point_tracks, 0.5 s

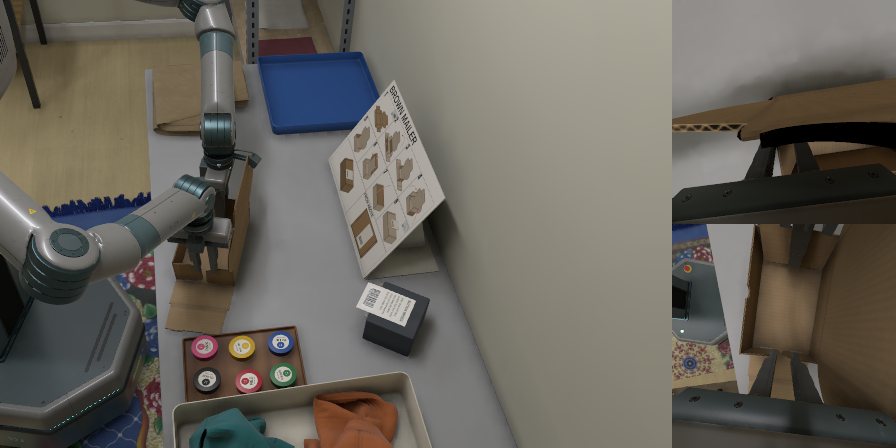R -293 95 1560, -5 58 82, 99 11 -1, 25. L -283 -33 1720, -9 67 73, -9 73 -68, 27. Base. Camera 2092, 9 -67 -74
0: (199.3, 235.2, 1.463)
1: (194.9, 264.0, 1.561)
2: (214.9, 266.2, 1.560)
10: (219.3, 175.0, 1.631)
11: (219.1, 216.8, 1.704)
12: (222.8, 203.2, 1.736)
base: (0.000, 0.000, 0.000)

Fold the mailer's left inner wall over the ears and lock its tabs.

0: (187.7, 223.0, 1.451)
1: (196.4, 242.9, 1.562)
2: (204.8, 245.2, 1.559)
10: (220.2, 174.9, 1.639)
11: (221.0, 213.4, 1.718)
12: (223.2, 205.3, 1.737)
base: (0.000, 0.000, 0.001)
